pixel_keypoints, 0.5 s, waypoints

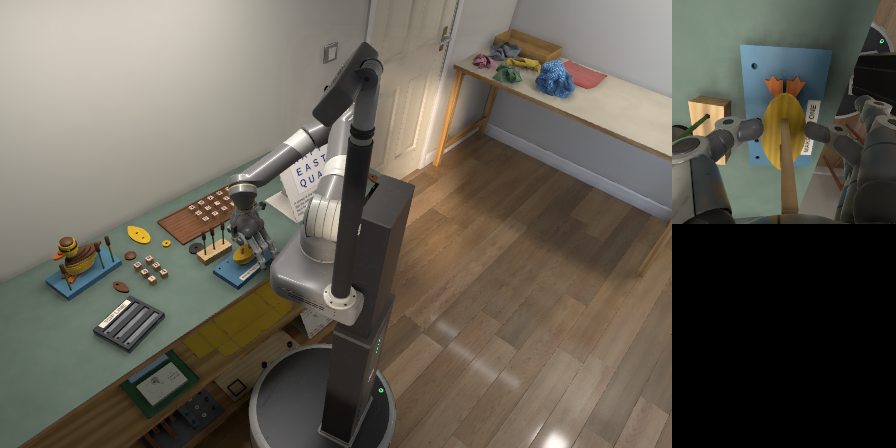R -310 87 1827, -5 73 68, 81 42 -40, 46, tips 0 -36 159, 30 95 176, 0 34 161, -30 94 177. Base. Camera 2202, 8 -74 -67

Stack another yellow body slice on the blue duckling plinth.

R410498500405528501420542499t500496506i500506497m500506506r500506497 B500500500
